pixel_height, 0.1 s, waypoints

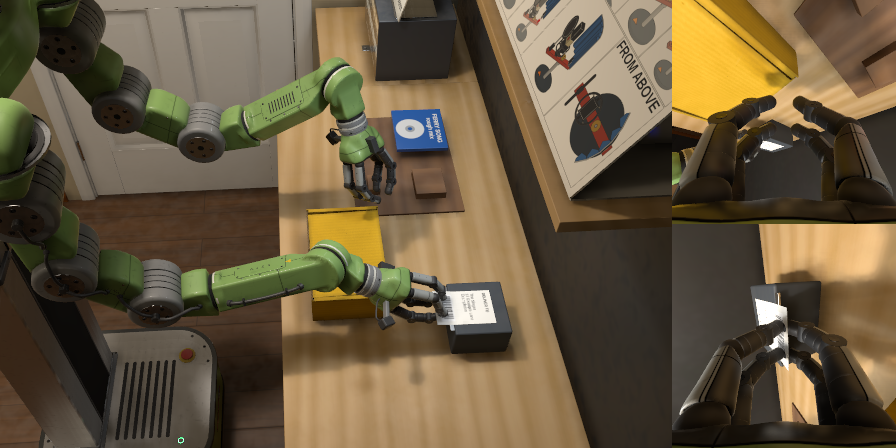R 207 1169 776, 87 49 -1, -49 87 1, 0, tips 18 -7 147, 18 5 147, -18 5 147, -18 -7 146. L 92 1109 1021, 32 89 -32, 70 0 72, 18, tips 19 17 147, 18 -17 147, -18 -16 147, -18 17 147. Base. Camera 1249, 1 77 64, 100 -1 0

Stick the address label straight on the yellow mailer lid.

R437305078500500502500t500512494i500484492m500485492r500515493 L375191139500500500501t500500500i500500500m500500500r500500500 B501500500
